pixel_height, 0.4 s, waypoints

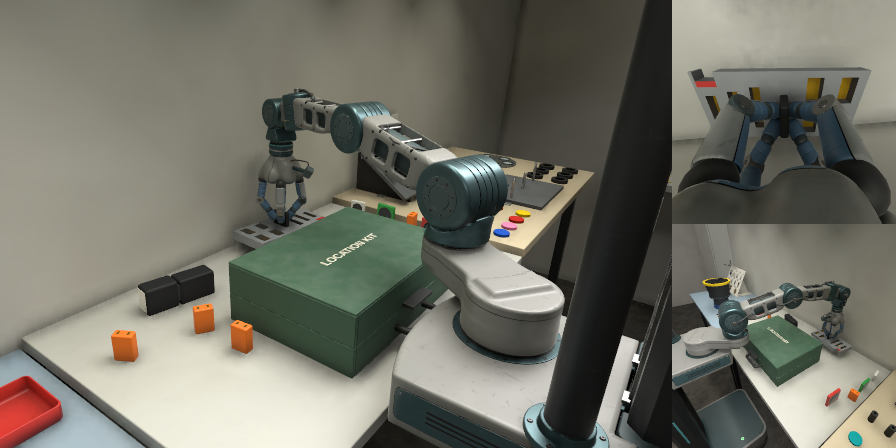R -124 480 1224, 0 100 0, -100 0 -6, 16, tips 0 -17 156, 18 0 157, 0 18 157, -17 0 157. Base. Camera 563, 1 38 93, 100 -4 0

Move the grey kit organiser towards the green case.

R293210085500535499486t500518489i468500479m500467478r531500479 B500500500
